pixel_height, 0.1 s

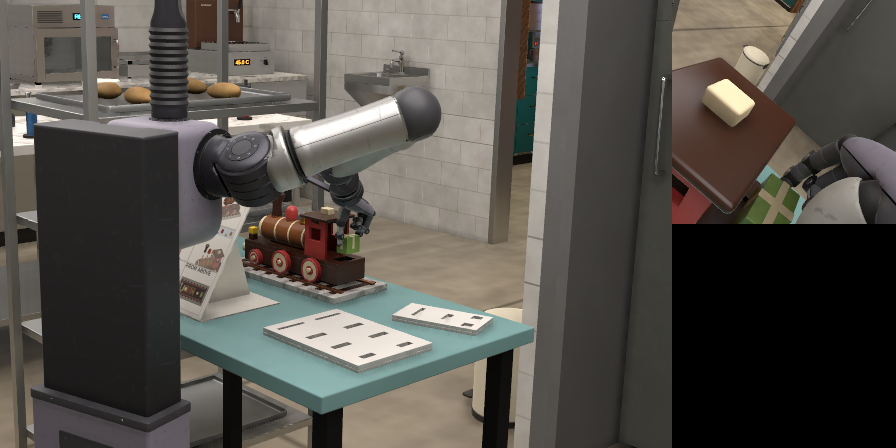R 38 498 2045, -17 97 17, 69 0 72, 22, tips 13 15 104, 13 63 105, 5 38 53, -9 35 48. Base. Camera 615, 1 22 97, 100 -2 0

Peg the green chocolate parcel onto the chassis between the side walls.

R344243105501502500485t501511498i501489498m500500500r500499501 B500500500
